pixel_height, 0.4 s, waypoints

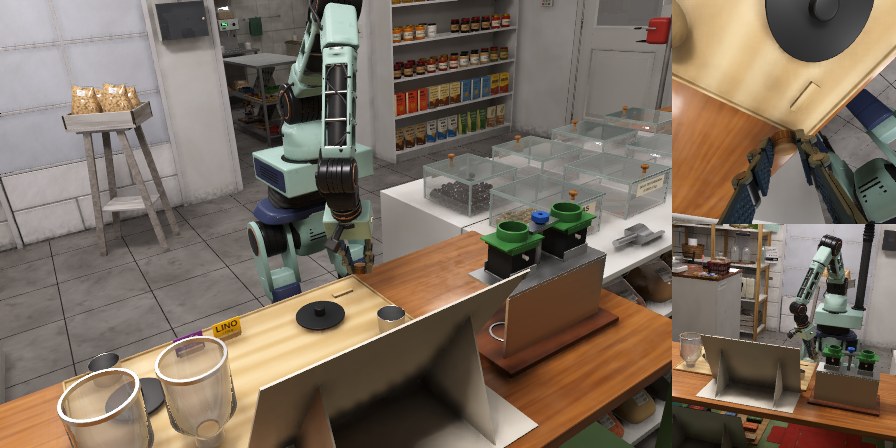R 10 571 1051, 11 91 40, -98 3 18, 30. Base. Camera 647, -3 41 91, 100 8 0

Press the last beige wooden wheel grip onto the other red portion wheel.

R385253112455479503470 B500500500
